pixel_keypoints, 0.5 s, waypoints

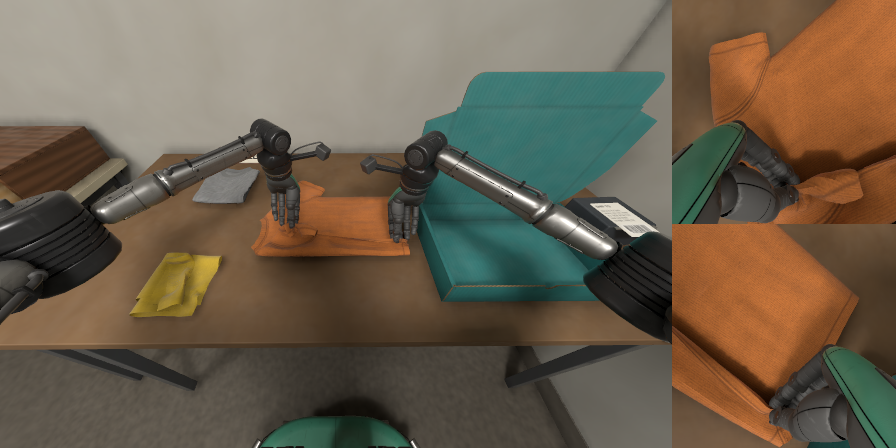R 148 30 555, 0 97 23, 1 -23 97, 0, tips 15 42 125, 21 53 127, 4 51 126, -13 47 122, -28 49 109. L -113 -5 582, 0 97 24, 1 24 -97, 0, tips 15 -40 125, 22 -52 126, 5 -51 125, -12 -47 122, -27 -49 110. Base. Head 0 35. Camera 453, 0 -70 -71

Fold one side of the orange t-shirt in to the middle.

R561445518559519511556514524t504533484i498479491m501491495r500500500l500500500 L455428524456497524458495523t504467483i497520491m500509495r500500500l500500500 B500500500
